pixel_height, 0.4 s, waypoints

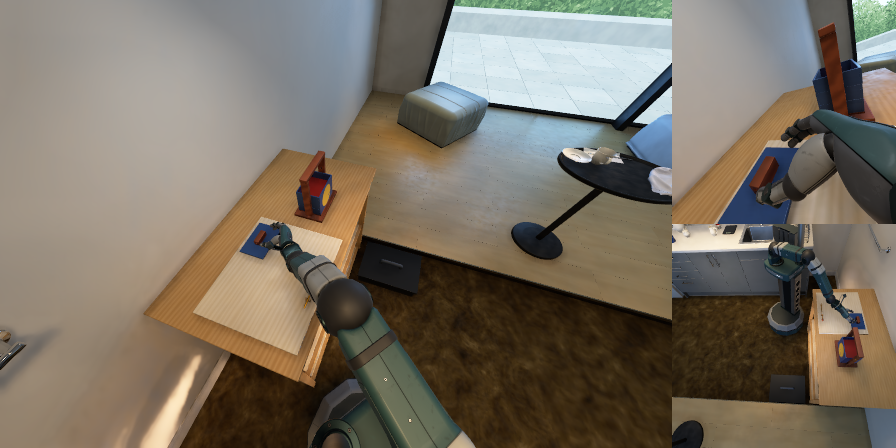R -268 730 511, -84 47 27, 30 0 95, 76, tips 15 2 124, 22 92 126, 4 92 126. Base. Head 58 52. Camera 815, 0 79 61, 100 0 0

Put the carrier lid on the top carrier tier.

R266233085500500500501t500500500i500500500m500500500 B500500500 E499500
